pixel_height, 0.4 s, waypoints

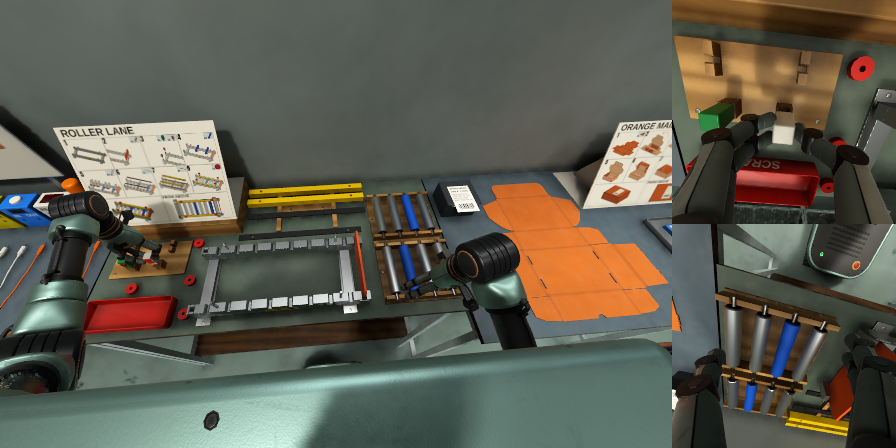R 247 601 230, -1 98 20, -92 7 -38, 126, tips 0 -75 146, 12 74 147, -12 74 147. L -555 661 326, 0 100 0, 99 0 13, 15, tips 0 16 144, 12 -16 146, -12 -17 146. Base. Camera 731, 0 83 56, 100 0 0

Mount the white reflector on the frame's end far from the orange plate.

R432279130500500500500t500500500i500500500m500500500 L156244124499502501485t500469481i500525488m500526488 B500500500
